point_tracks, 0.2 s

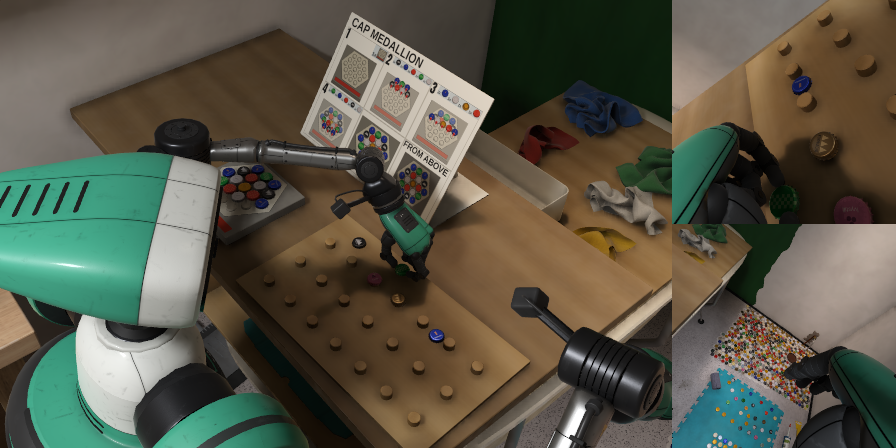R 296 206 775, 0 71 70, 82 -40 41, 96, tips 15 -12 123, 21 106 124, 4 106 125, -13 107 122, -28 104 102. L 125 90 1374, -2 70 71, -74 -48 46, 13, tips 17 -27 107, 18 -65 108, 7 -44 67, -10 -41 59, -22 -41 54. Base. Camera 1914, 0 -71 -70
0: (648.9, 350.9, 0.691)
1: (577.2, 446.5, 0.751)
2: (649.7, 390.4, 0.799)
3: (0.015, -0.012, 0.123)
4: (0.021, 0.106, 0.124)
5: (0.004, 0.106, 0.125)
6: (-0.013, 0.107, 0.122)
7: (-0.028, 0.104, 0.102)
10: (407.1, 226.2, 1.288)
11: (394.8, 266.6, 1.381)
12: (408.3, 275.5, 1.366)
13: (0.017, -0.027, 0.107)
14: (0.018, -0.065, 0.108)
15: (0.007, -0.044, 0.067)
16: (-0.010, -0.041, 0.059)
17: (-0.022, -0.041, 0.054)
base: (0.000, 0.000, 0.000)

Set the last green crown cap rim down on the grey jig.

0: (648.3, 350.2, 0.691)
1: (576.7, 446.0, 0.751)
2: (649.2, 390.0, 0.799)
10: (383.6, 210.9, 1.315)
11: (375.4, 253.3, 1.405)
12: (383.5, 258.6, 1.396)
13: (0.017, -0.030, 0.105)
14: (0.019, -0.060, 0.106)
15: (0.006, -0.044, 0.067)
17: (-0.021, -0.041, 0.053)
